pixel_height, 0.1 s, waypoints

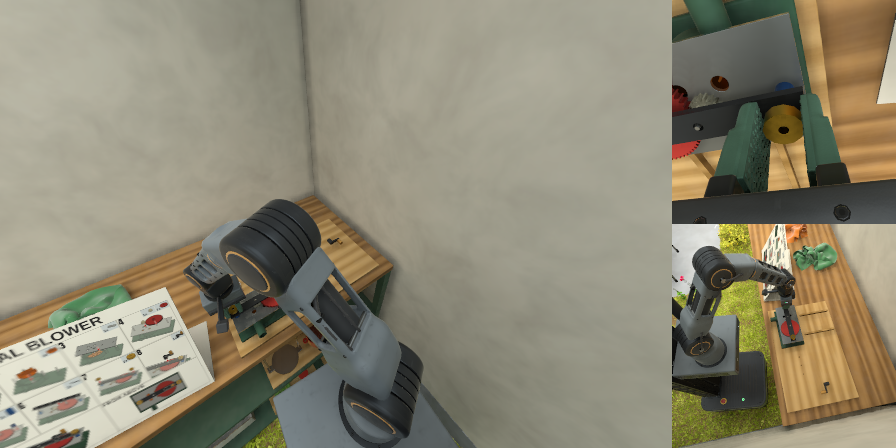R -304 627 318, 1 100 1, -83 1 -55, 25. Base. Camera 737, 0 68 74, 100 0 0

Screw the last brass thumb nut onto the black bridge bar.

R231307110501550501475 B500500500
